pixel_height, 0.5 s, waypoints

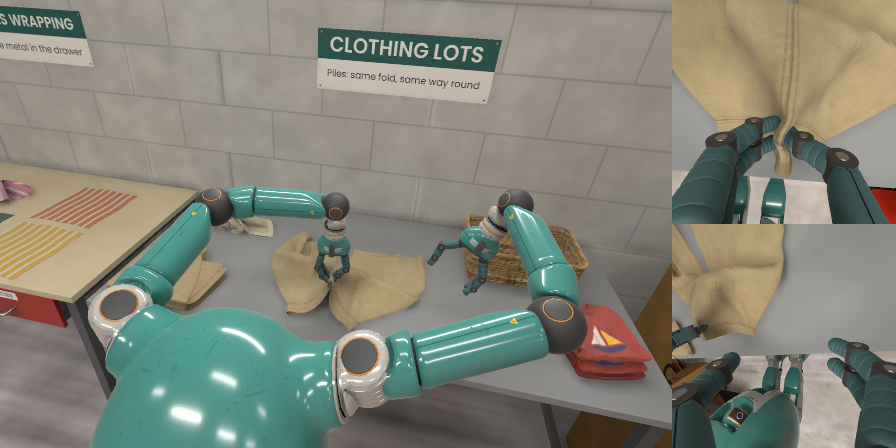R 314 609 776, -42 91 8, 80 41 -43, 92, tips 0 -55 145, 12 54 146, -12 54 146. L 20 715 883, 0 100 4, 99 0 -17, 0, tips 0 6 145, 12 -11 147, -12 -12 146. Base. Camera 828, 2 52 85, 100 -4 0

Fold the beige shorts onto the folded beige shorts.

R452266242489526517501t500500500i500500500m500500500 L332244212502489493499t500474484i500523489m500521490 B500500500
